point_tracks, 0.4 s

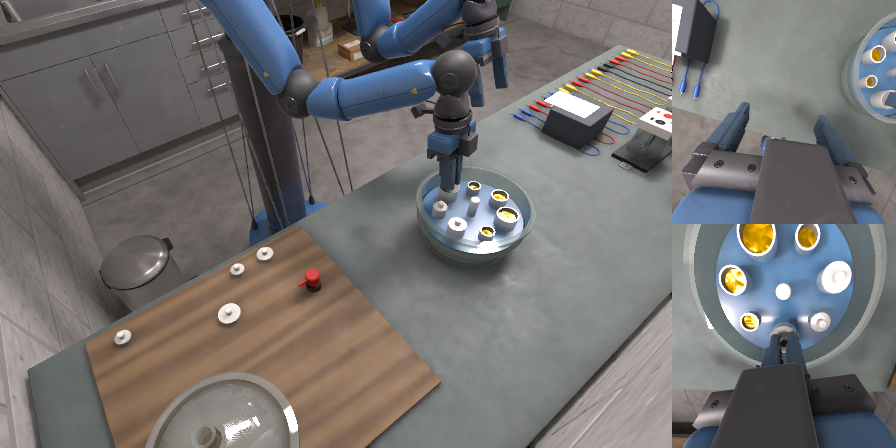R 238 -91 804, 17 74 65, -69 56 -45, 11. L 353 -303 887, 32 81 50, -70 55 -44, 94. Base. Camera 663, -5 -66 -75
0: (451.0, 127.3, 0.726)
1: (453.7, 175.4, 0.811)
2: (445.4, 183.0, 0.797)
10: (481.9, 36.1, 0.828)
11: (475.4, 101.1, 0.862)
12: (501.6, 81.1, 0.912)
base: (0.000, 0.000, 0.000)

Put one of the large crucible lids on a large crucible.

0: (450.7, 127.4, 0.726)
1: (455.4, 173.7, 0.815)
2: (443.0, 185.0, 0.794)
10: (481.9, 36.1, 0.827)
11: (475.3, 101.2, 0.862)
12: (501.6, 81.1, 0.912)
